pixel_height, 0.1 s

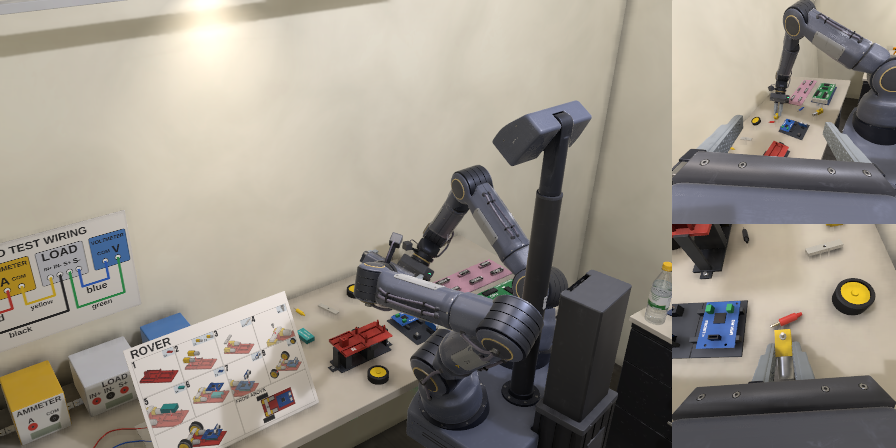R 182 1210 1793, -54 74 -40, -60 0 80, 21. L 129 840 1362, 30 37 88, 85 32 -42, 110. Base. Camera 1232, -1 47 88, 100 1 0

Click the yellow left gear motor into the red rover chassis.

R399285053500500500479 L395266392500500500500
